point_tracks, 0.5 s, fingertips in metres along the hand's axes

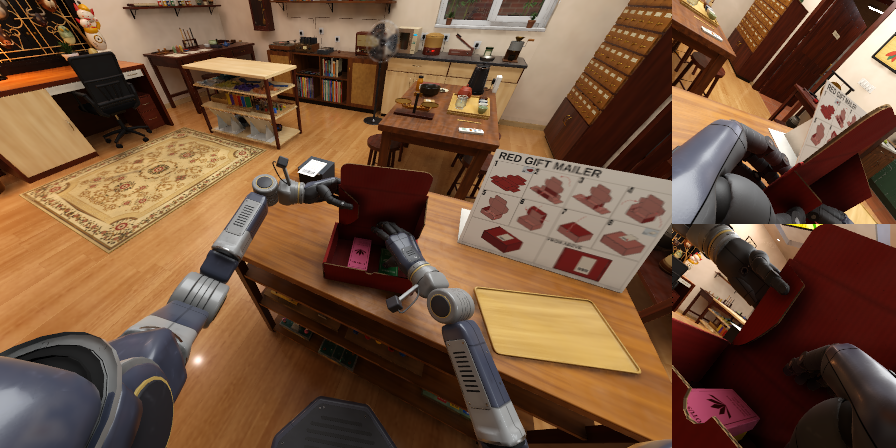R 129 67 642, -27 4 96, -27 -96 -3, 96, tips 15 -7 125, 21 104 125, 4 104 126, -12 105 122, -27 100 104. L 45 -60 608, 82 52 -25, -56 61 -56, 23, tips 15 -28 124, 21 -66 125, 4 -66 125, -13 -64 121, -28 -65 109. Base. Camera 1393, 0 -70 -71
0: (403.8, 249.2, 0.526)
1: (385.4, 265.6, 0.643)
2: (374.7, 226.8, 0.640)
3 thumb: (0.015, -0.007, 0.125)
4 index: (0.021, 0.104, 0.125)
5 middle: (0.004, 0.104, 0.126)
6 ring: (-0.012, 0.105, 0.122)
7 little: (-0.027, 0.100, 0.104)
10: (316.4, 179.8, 0.638)
11: (347.3, 205.2, 0.596)
12: (355.6, 196.4, 0.620)
13 thumb: (0.015, -0.028, 0.124)
14 index: (0.021, -0.066, 0.125)
15 middle: (0.004, -0.066, 0.125)
16 ring: (-0.013, -0.064, 0.121)
17 little: (-0.028, -0.065, 0.109)
base: (0.000, 0.000, 0.000)

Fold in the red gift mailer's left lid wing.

0: (402.0, 251.3, 0.538)
1: (384.4, 267.0, 0.655)
2: (373.6, 228.9, 0.651)
3 thumb: (0.013, -0.030, 0.114)
5 middle: (0.004, 0.105, 0.126)
6 ring: (-0.013, 0.104, 0.122)
7 little: (-0.028, 0.103, 0.103)
10: (317.6, 179.0, 0.641)
11: (350.7, 201.7, 0.605)
12: (354.5, 197.7, 0.617)
13 thumb: (0.016, -0.045, 0.119)
14 index: (0.020, -0.052, 0.121)
15 middle: (0.004, -0.056, 0.122)
16 ring: (-0.013, -0.061, 0.120)
17 little: (-0.028, -0.061, 0.109)
